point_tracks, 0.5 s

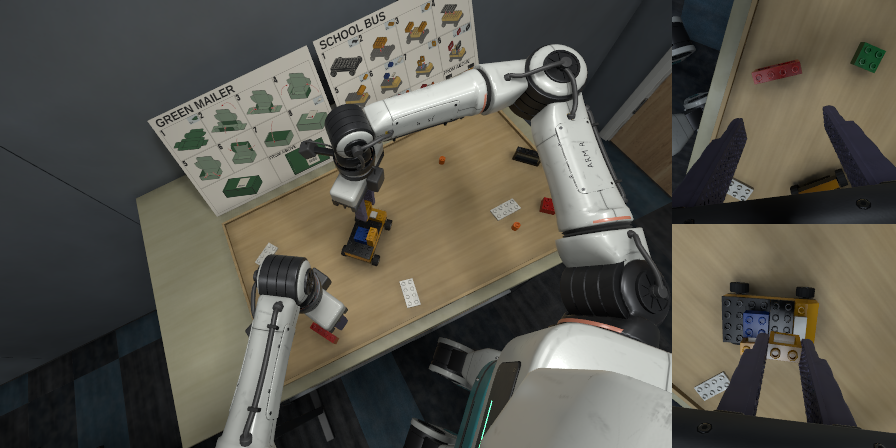R 64 -35 730, 17 39 90, 43 -86 29, 31. L -24 175 681, 17 39 90, -79 -49 36, 78. Base. Camera 811, -17 -39 -90
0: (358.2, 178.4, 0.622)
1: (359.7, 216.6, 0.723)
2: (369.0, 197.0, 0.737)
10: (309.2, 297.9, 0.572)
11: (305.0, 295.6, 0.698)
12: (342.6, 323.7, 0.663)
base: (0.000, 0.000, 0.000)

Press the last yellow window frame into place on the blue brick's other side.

0: (359.4, 177.6, 0.622)
1: (363.3, 209.9, 0.727)
2: (367.0, 202.2, 0.733)
10: (309.6, 297.1, 0.573)
11: (305.4, 295.1, 0.699)
12: (343.0, 323.1, 0.663)
base: (0.000, 0.000, 0.076)
